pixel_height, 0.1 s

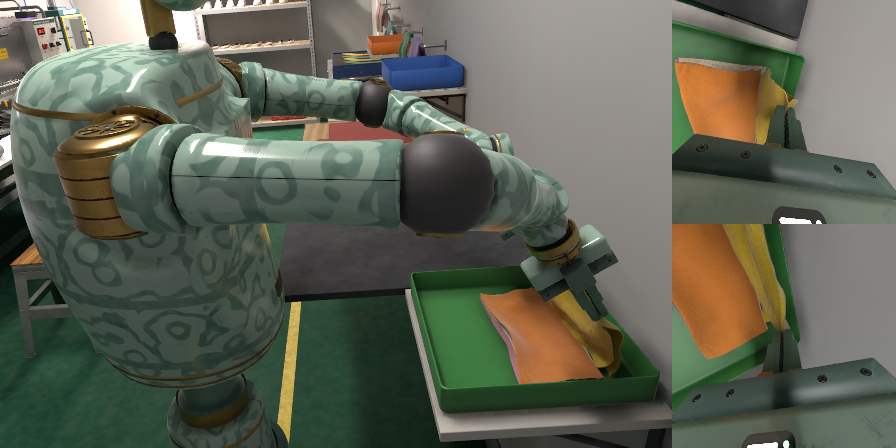R 347 463 650, 52 85 1, 85 -52 1, 2. L 345 462 839, 53 85 0, 85 -53 1, 3. Base. Camera 583, -3 42 91, 100 7 0

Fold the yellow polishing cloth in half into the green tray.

R584317106500500500498 L537256106500500500503 B500500500
